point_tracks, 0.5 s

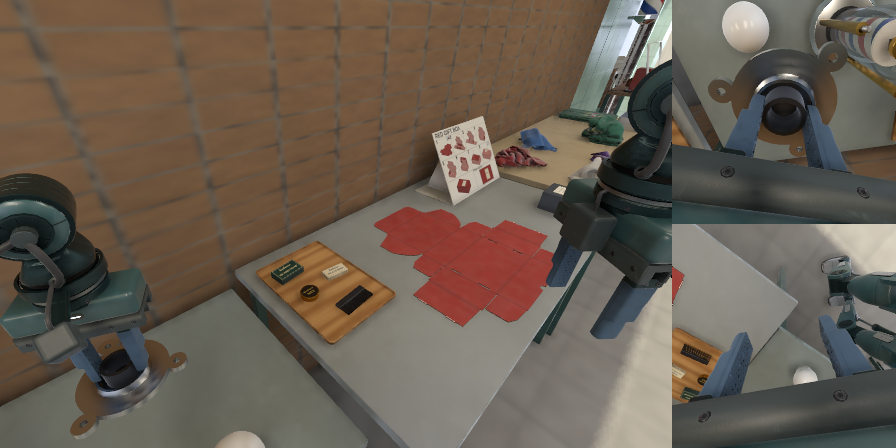R 267 83 347, 0 85 52, 4 52 -85, 64. L -264 169 387, 0 84 54, -95 17 -26, 37. Base. Head -8 32. Camera 684, 0 -85 -53
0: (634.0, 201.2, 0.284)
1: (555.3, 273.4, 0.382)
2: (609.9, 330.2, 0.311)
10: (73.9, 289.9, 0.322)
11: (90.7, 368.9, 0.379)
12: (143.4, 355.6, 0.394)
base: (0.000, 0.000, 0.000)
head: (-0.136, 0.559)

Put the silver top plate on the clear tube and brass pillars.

0: (634.2, 201.2, 0.283)
1: (555.5, 273.4, 0.382)
2: (610.1, 330.2, 0.311)
10: (29.5, 322.5, 0.285)
11: (59.4, 402.5, 0.343)
12: (110.6, 392.6, 0.353)
